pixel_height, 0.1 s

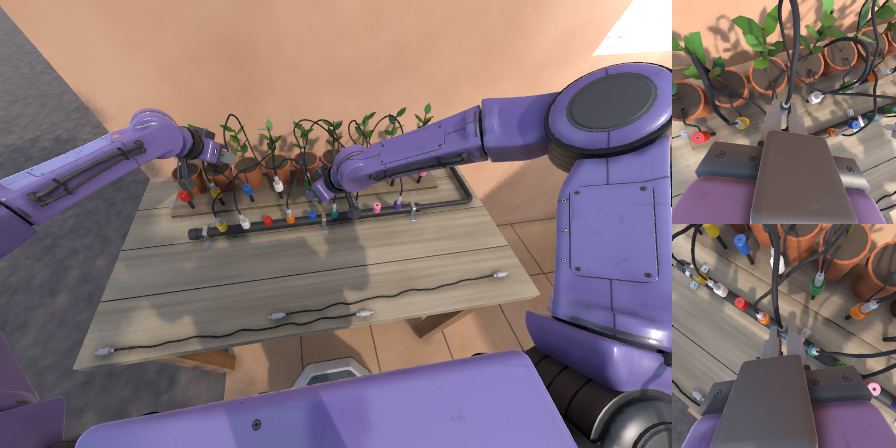R -61 497 455, -49 77 40, 64 0 77, 12. L -299 440 531, 21 77 60, 94 0 -34, 12. Base. Camera 658, 0 82 57, 100 0 0

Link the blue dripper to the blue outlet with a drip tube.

R312201119501500501488 L236172158501499500488 B500500500
